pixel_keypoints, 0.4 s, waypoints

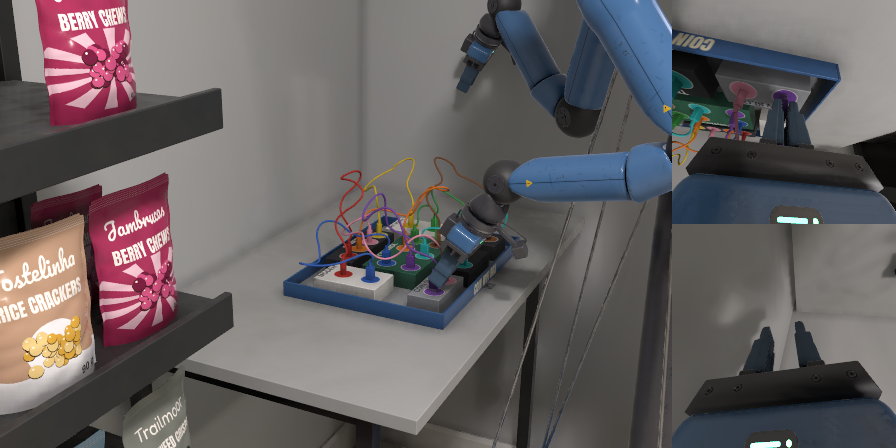R 316 -343 2084, -28 67 69, -43 56 -71, 32. L 187 95 1552, -43 74 51, -48 29 -83, 9. Base. Camera 1468, -1 -95 -33

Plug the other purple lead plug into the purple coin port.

R648228500 L635511502600586504604581499 B500500500
